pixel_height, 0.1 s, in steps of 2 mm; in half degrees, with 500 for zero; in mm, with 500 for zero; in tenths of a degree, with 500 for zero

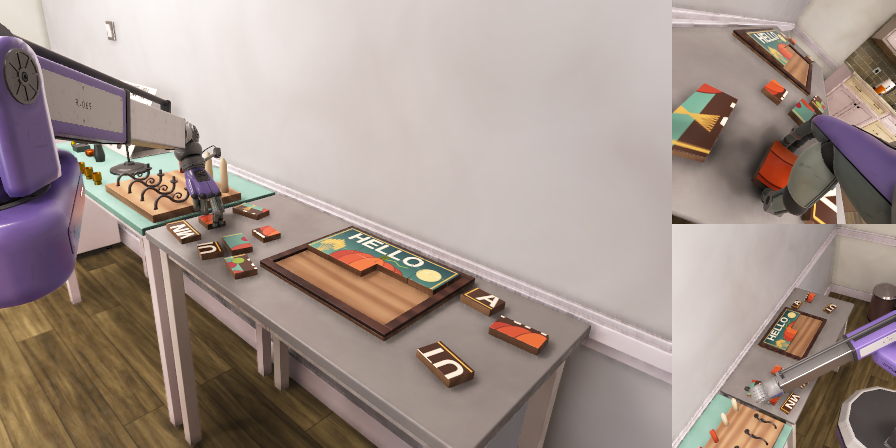R -320 509 1195, 0 100 0, 61 0 -79, 58, tips 15 10 122, 23 83 123, 6 83 123, -8 29 71, -16 30 61. Base. Camera 1258, 1 40 92, 100 -2 0

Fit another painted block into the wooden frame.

R211214378500500500485t501513499i500493500m500494499r500499496l500500498 B500500500
